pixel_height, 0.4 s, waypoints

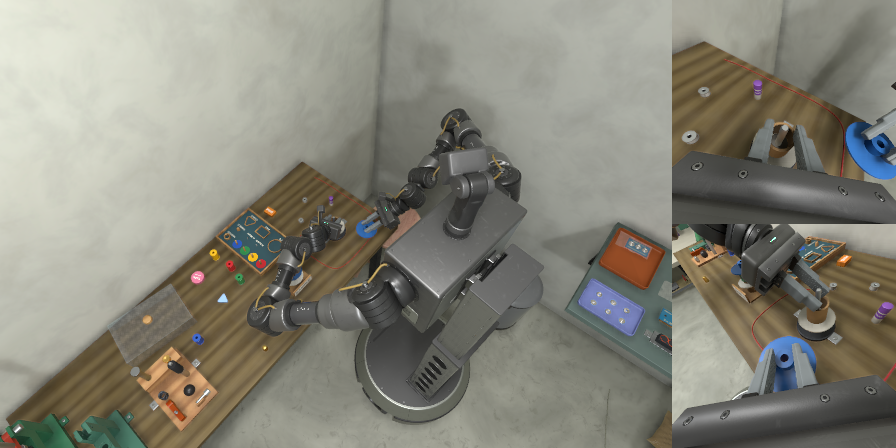R 73 1292 793, -77 60 -22, -28 0 96, 24. L -49 1304 834, 31 58 75, 93 0 -38, 28. Base. Camera 1392, -3 85 53, 100 3 0

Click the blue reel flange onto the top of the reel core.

R366225100500500500497 L333221071500500500500 B500500500
